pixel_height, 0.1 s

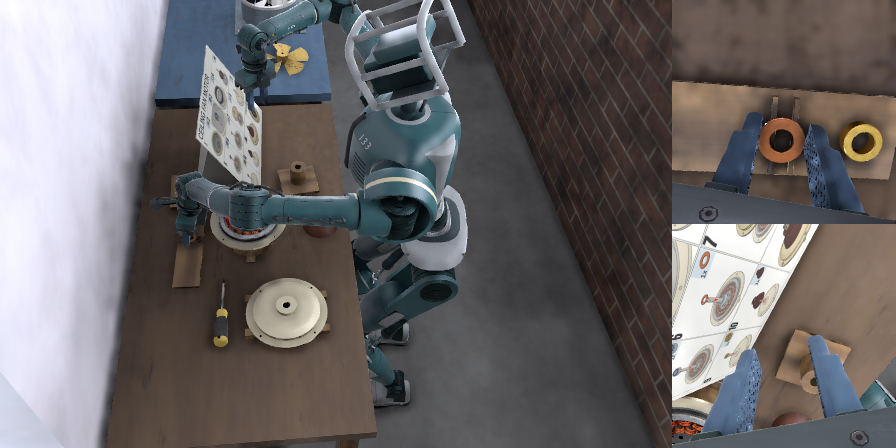R -192 1141 1408, -1 100 -1, 70 1 72, 36. L -370 1340 1080, -19 98 3, 8 -1 100, 32. Base. Camera 1371, 2 76 64, 100 -3 0

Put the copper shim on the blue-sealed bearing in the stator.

R256102230 L188227059500500500468 B500500500
